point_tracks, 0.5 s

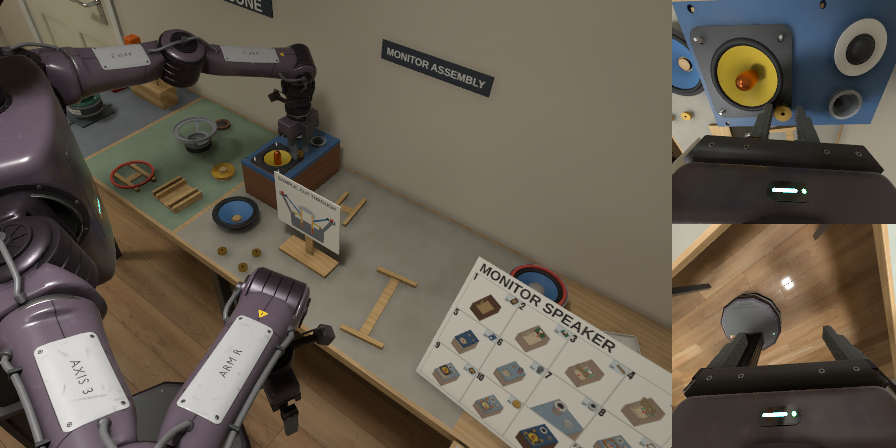R -100 292 814, -2 70 71, 45 64 -62, 110. L -103 -207 1367, -2 70 71, 69 -50 52, 32. Base. Camera 979, 2 -70 -71
0: (270.7, 359.8, 0.728)
1: (262.2, 363.5, 0.854)
2: (291.2, 429.8, 0.774)
10: (297.3, 114.0, 1.282)
11: (305.5, 146.6, 1.380)
12: (292.1, 154.4, 1.353)
base: (0.000, 0.000, 0.000)

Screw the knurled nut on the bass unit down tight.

0: (270.9, 359.9, 0.728)
1: (262.3, 363.6, 0.854)
2: (291.3, 430.0, 0.773)
10: (297.6, 113.8, 1.281)
11: (296.0, 145.1, 1.383)
12: (302.4, 155.4, 1.349)
